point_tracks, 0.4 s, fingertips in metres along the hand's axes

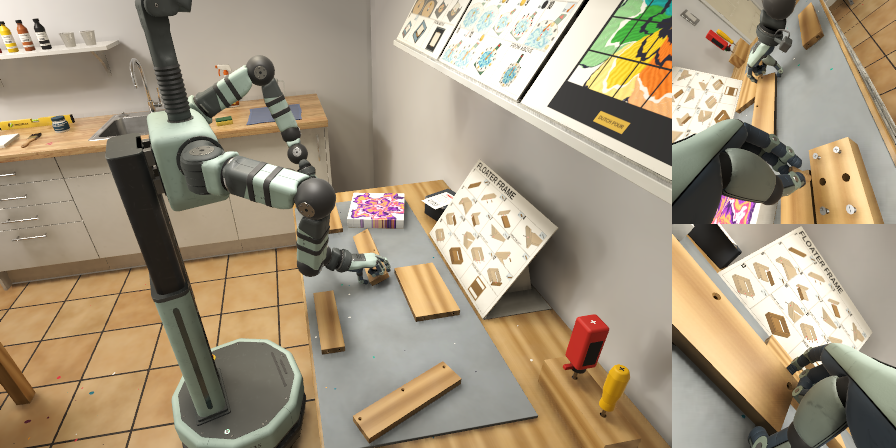R 121 153 1230, 49 71 51, 86 -49 -15, 42, tips 12 3 99, 13 77 100, 5 36 62, -8 34 55. L -70 -50 1450, 6 85 53, -63 -38 68, 1, tips 13 -32 104, 20 -48 106, 5 -45 105, -8 -34 54. Base. Camera 816, -7 -85 -53
0: (357.2, 247.6, 1.169)
1: (367.1, 280.0, 1.235)
2: (385.3, 270.1, 1.226)
3 thumb: (0.012, 0.003, 0.099)
4 index: (0.013, 0.077, 0.100)
5 middle: (0.005, 0.036, 0.062)
6 ring: (-0.008, 0.034, 0.055)
10: (311.8, 177.4, 1.387)
11: (312.9, 207.6, 1.457)
12: (316.6, 209.8, 1.443)
13 thumb: (0.013, -0.032, 0.104)
14 index: (0.020, -0.048, 0.106)
15 middle: (0.005, -0.045, 0.105)
16 ring: (-0.008, -0.034, 0.054)
base: (0.000, 0.000, 0.000)

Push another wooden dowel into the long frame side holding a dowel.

0: (358.3, 247.9, 1.171)
1: (369.4, 279.8, 1.236)
2: (385.5, 271.0, 1.228)
3 thumb: (0.013, 0.007, 0.093)
4 index: (0.013, 0.072, 0.094)
5 middle: (0.005, 0.036, 0.063)
6 ring: (-0.008, 0.034, 0.056)
10: (311.9, 177.4, 1.387)
11: (313.2, 207.7, 1.457)
12: (316.6, 209.7, 1.443)
13 thumb: (0.013, -0.034, 0.104)
14 index: (0.020, -0.047, 0.105)
15 middle: (0.005, -0.044, 0.105)
